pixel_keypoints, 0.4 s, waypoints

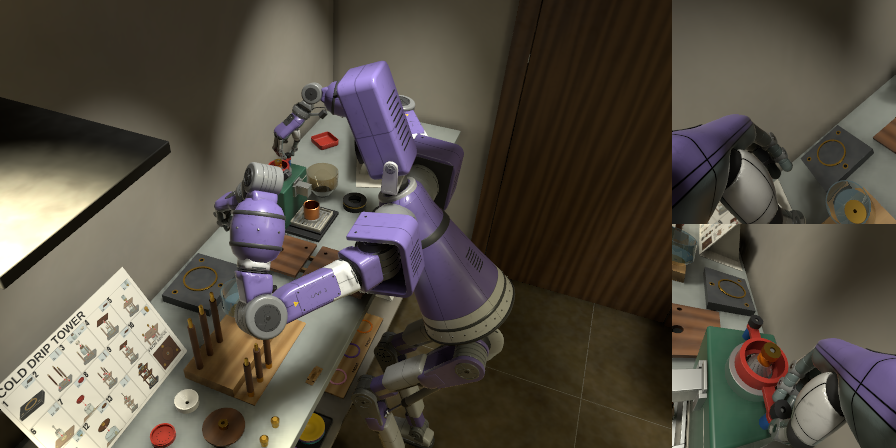R -162 -239 2019, 0 77 64, -89 29 -34, 15, tips 15 33 124, 24 64 125, 6 63 125, -10 40 66. L -238 11 1445, -1 77 64, 85 34 -40, 43, tips 15 -18 124, 24 -75 126, 6 -76 125, -10 -40 66. Base. Camera 1313, 1 -77 -64

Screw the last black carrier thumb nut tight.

R450348500455395495449394504t504529486i497482495m499482493r500500496 L397446500410511501393500499t500499500i500501500r500500500 B500500500
